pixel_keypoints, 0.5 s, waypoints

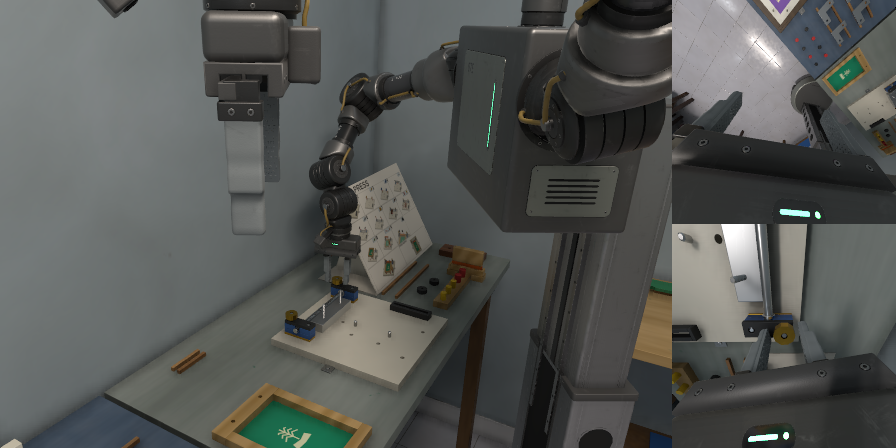R 3 142 1400, -2 93 36, -95 -12 28, 39. L -57 -27 394, -2 93 36, -2 -36 93, 110. Base. Camera 703, 2 -93 -36

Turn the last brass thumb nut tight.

R501516500504580503497577497 L417186500 B500500500
